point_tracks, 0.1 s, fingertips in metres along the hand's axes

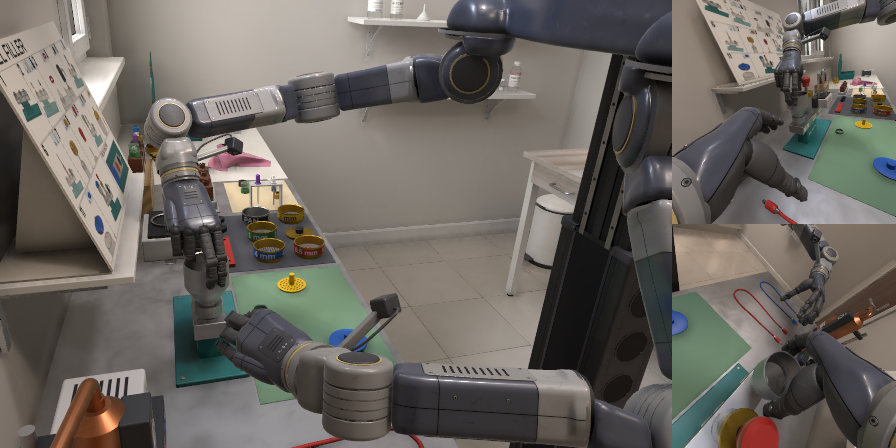R -211 68 855, -5 92 40, 51 37 -78, 85, tips 15 -3 124, 23 97 125, 6 97 125, -10 40 66, -21 39 59. L -81 168 714, -10 41 91, 79 58 -17, 96, tips 15 12 123, 21 -106 124, 4 -106 125, -12 -107 122, -28 -104 102. Base. Camera 619, 5 -91 -40
0: (200.5, 195.4, 0.807)
1: (194.7, 251.8, 0.896)
2: (215.2, 279.5, 0.814)
3 thumb: (0.015, -0.003, 0.124)
4 index: (0.023, 0.097, 0.125)
5 middle: (0.006, 0.097, 0.125)
6 ring: (-0.010, 0.040, 0.066)
7 little: (-0.021, 0.039, 0.059)
10: (274.5, 327.4, 0.605)
11: (308.8, 374.7, 0.704)
12: (242.2, 321.0, 0.724)
13 thumb: (0.015, 0.012, 0.123)
14 index: (0.021, -0.106, 0.124)
15 middle: (0.004, -0.106, 0.125)
16 ring: (-0.012, -0.107, 0.122)
17 little: (-0.028, -0.104, 0.102)
base: (0.000, 0.000, 0.000)

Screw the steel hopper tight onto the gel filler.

0: (200.4, 194.7, 0.806)
1: (185.6, 253.4, 0.886)
2: (224.4, 276.0, 0.823)
5 middle: (0.007, 0.097, 0.125)
6 ring: (-0.010, 0.041, 0.066)
10: (274.7, 327.9, 0.604)
11: (309.0, 375.0, 0.703)
12: (242.4, 321.3, 0.724)
